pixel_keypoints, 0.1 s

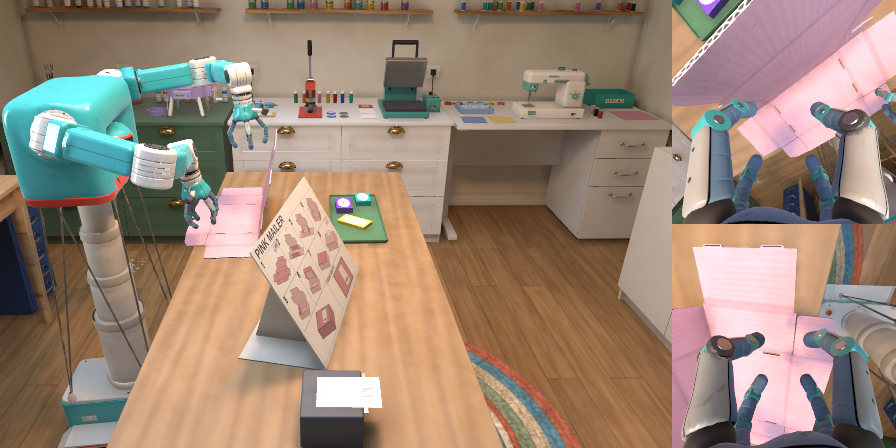R -391 -15 1642, 18 86 47, -78 -16 60, 59, tips 0 -36 123, 36 0 123, 0 36 123, -36 0 123. L -277 -264 1771, 11 90 41, 21 39 -90, 79, tips 0 46 124, 46 0 123, 0 -46 123, -46 0 123. Base. Camera 773, 1 -90 -43

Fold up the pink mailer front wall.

R349442517373496515355491518t500500500i501500500m500501500r499500500 L404335505418394506405384505t500500500i501500500m500499500r499500500 B500500500
